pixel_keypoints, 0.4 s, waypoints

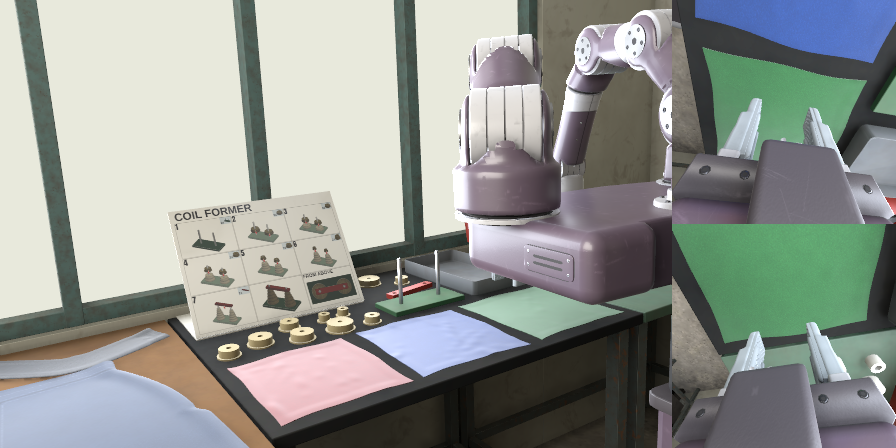R 523 93 1346, 7 98 17, -47 -12 87, 51. L 369 113 1268, 7 98 19, -48 -13 87, 51. Base. Camera 460, -7 -98 -18

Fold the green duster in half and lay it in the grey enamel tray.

R727531516739612517714601516 L670548518659622517683634518
